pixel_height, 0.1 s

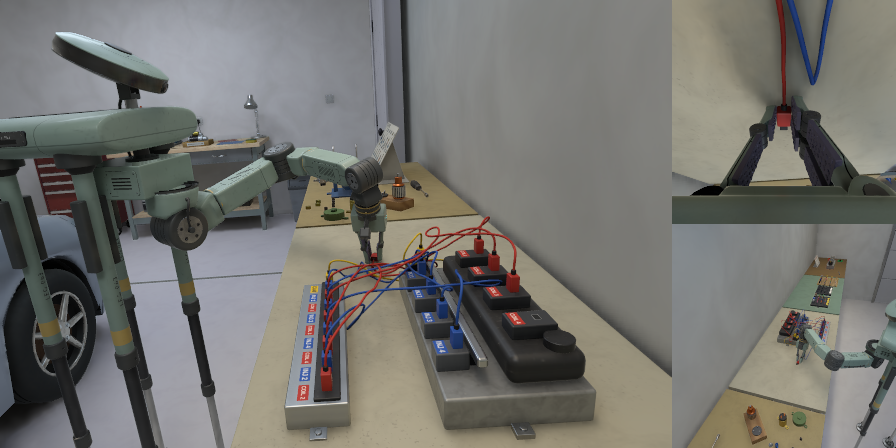R 69 422 1107, 7 94 34, -97 0 23, 18. Base. Camera 447, -2 29 96, 100 8 0

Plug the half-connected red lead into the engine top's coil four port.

R373248038496496500482 B500500500
